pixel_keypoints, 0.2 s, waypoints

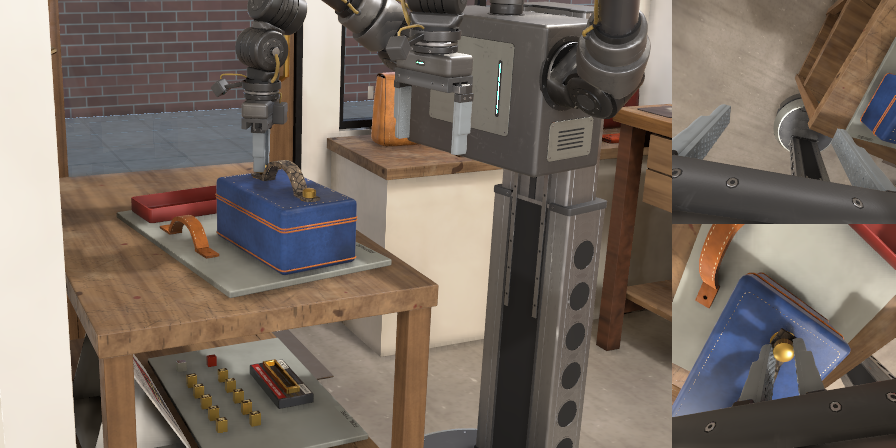R -137 -111 1787, -3 95 30, 16 -29 94, 21. L 133 -123 1381, -2 95 30, -59 -26 77, 110. Base. Camera 586, 2 -95 -30

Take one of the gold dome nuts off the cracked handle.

R425310500426410502424404497 L597242500
